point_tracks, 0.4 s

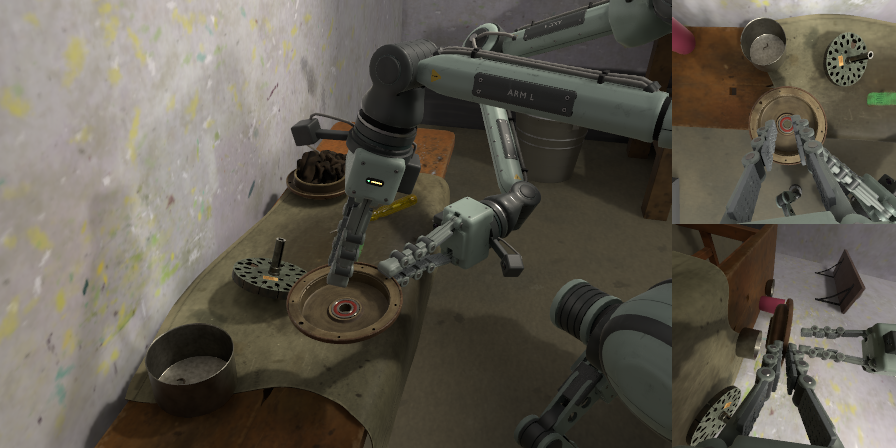R 75 61 789, -79 36 -49, -4 -84 -55, 6. L 6 45 721, -25 81 53, 3 -54 84, 24. Camera 614, -2 -85 -53
0: (457.4, 236.3, 0.848)
1: (392.6, 278.6, 0.796)
2: (392.8, 262.4, 0.782)
10: (368.7, 174.6, 0.657)
11: (340.2, 250.2, 0.739)
12: (339.4, 272.5, 0.702)

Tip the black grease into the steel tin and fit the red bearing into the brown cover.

0: (457.1, 234.4, 0.848)
1: (392.3, 273.9, 0.793)
2: (392.6, 261.5, 0.783)
10: (369.8, 172.7, 0.656)
11: (341.3, 240.5, 0.752)
12: (339.8, 280.0, 0.687)
